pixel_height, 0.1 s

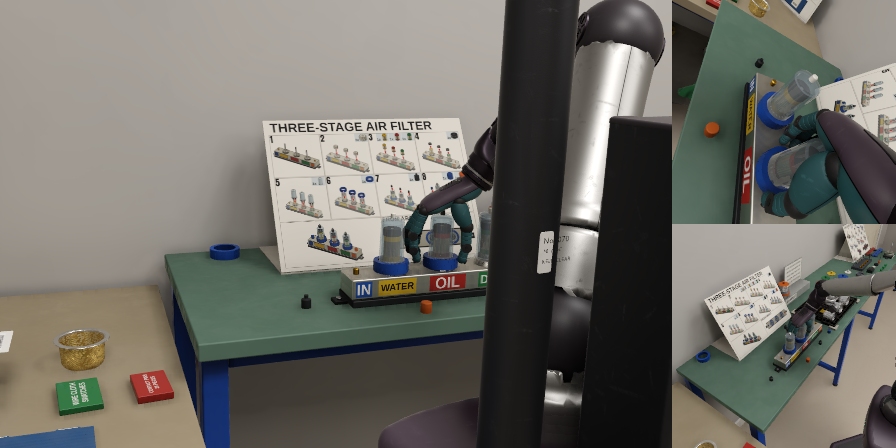R 179 340 1210, 1 100 1, -99 1 13, 60, tips 15 9 124, 21 84 126, 4 84 125, -13 85 122, -28 86 110. Base. Camera 409, 0 23 97, 100 -2 0

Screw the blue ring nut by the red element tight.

R440255067499459501493t500502500i500495500m500495500r500495500l500496500 B500500500
